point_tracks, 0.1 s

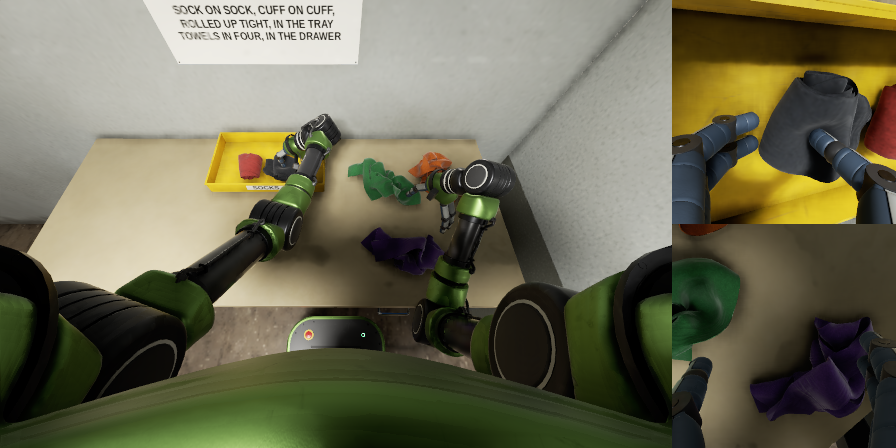R 274 -42 733, 0 45 89, 61 71 -36, 126, tips 0 -75 145, 12 74 147, -12 74 146. L -163 -218 914, -29 32 90, -96 -17 -24, 45, tips 0 31 146, 12 -30 146, -12 -30 147. Base. Head 0 63. Camera 1574, 0 -45 -89
0: (441.7, 185.4, 0.626)
1: (408.8, 192.8, 0.759)
2: (444.9, 226.2, 0.707)
3: (0.000, -0.075, 0.145)
4: (0.012, 0.074, 0.147)
5: (-0.012, 0.074, 0.146)
10: (296.0, 145.6, 0.806)
11: (282.8, 163.0, 0.906)
12: (300.0, 167.0, 0.922)
13: (0.000, 0.031, 0.146)
14: (0.012, -0.030, 0.146)
15: (-0.012, -0.030, 0.147)
base: (0.000, 0.000, 0.000)
head: (0.000, 1.100)

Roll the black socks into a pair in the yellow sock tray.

0: (441.6, 185.5, 0.626)
1: (408.7, 192.9, 0.760)
2: (444.8, 226.3, 0.707)
3: (0.000, -0.075, 0.146)
10: (296.6, 146.0, 0.807)
11: (283.5, 163.5, 0.906)
12: (299.1, 167.2, 0.922)
13: (0.000, 0.026, 0.146)
14: (0.012, -0.025, 0.146)
15: (-0.012, -0.025, 0.147)
head: (0.001, 1.099)
